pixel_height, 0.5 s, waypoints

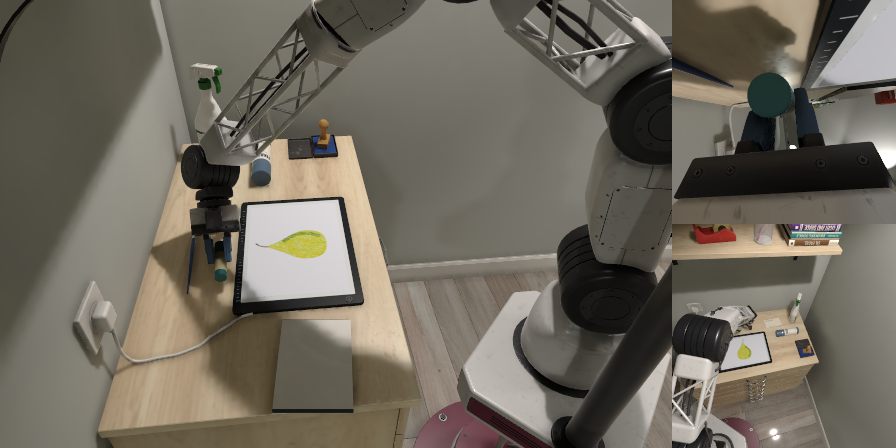R -240 664 697, 12 73 -68, 98 2 19, 23. Camera 712, 0 64 77, 100 0 0

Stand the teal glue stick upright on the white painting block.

R247278088551474535477
